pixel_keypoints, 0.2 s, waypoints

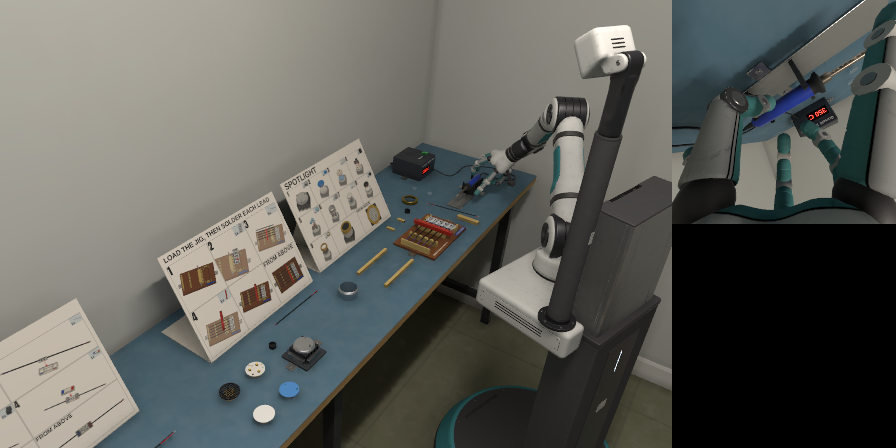R 550 -184 2235, -56 42 72, -60 -80 0, 43, tips 0 -29 147, 111 -36 131, 17 24 147, -17 24 147, -113 -37 129. Base. Camera 1105, 1 -84 -53

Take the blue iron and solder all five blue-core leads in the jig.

R661408507643442507632419507t500500500i502499499m499500500r501500500l500500500 B500500500
